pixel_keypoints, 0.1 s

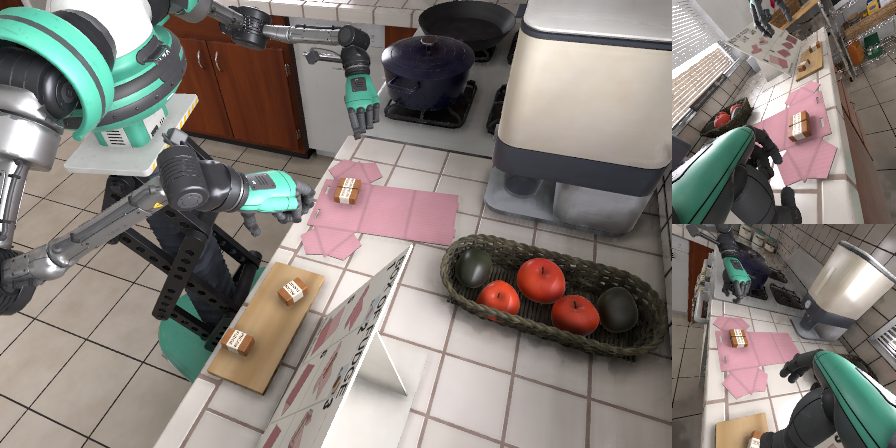R -96 -12 759, 7 54 84, 84 -48 24, 72, tips 15 4 125, 24 90 126, 7 91 125, -10 40 66, -21 39 59. L 49 -213 1100, 8 80 60, -6 -59 80, 18, tips 17 -24 106, 17 -70 108, 6 -43 74, -10 -40 66, -21 -39 60. Base. Camera 723, -8 -68 -72

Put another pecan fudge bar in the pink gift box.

R434464549423555529470512538t500500500i500500500m500501500r500500499l500500499 L516294500519361503520373498t500500500i500500500m500500501r501500500l500500500 B500500500
